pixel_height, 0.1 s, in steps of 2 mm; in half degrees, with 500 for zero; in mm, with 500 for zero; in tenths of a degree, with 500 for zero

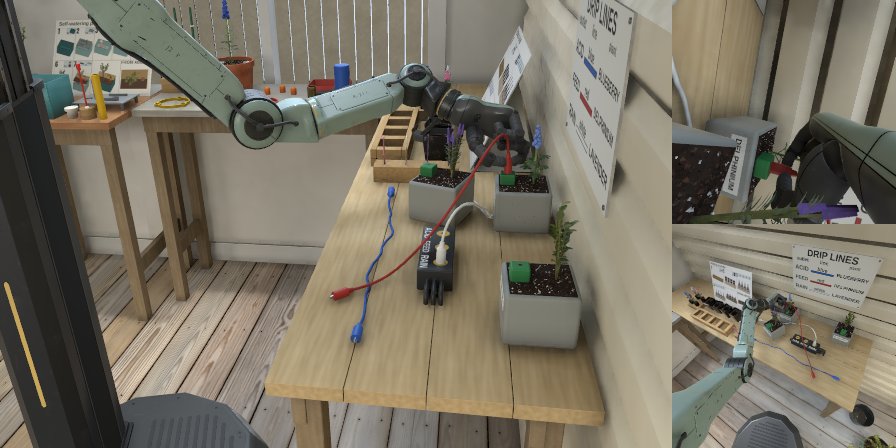R 321 449 1176, 26 50 -82, 96 -1 29, 1, tips 21 40 127, 25 68 130, 8 54 76, -14 51 68. Base. Camera 1385, -2 43 90, 100 5 0

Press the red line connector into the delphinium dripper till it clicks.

R511170462499498502499t504519489i504481487m500500500r500500500 B500500500
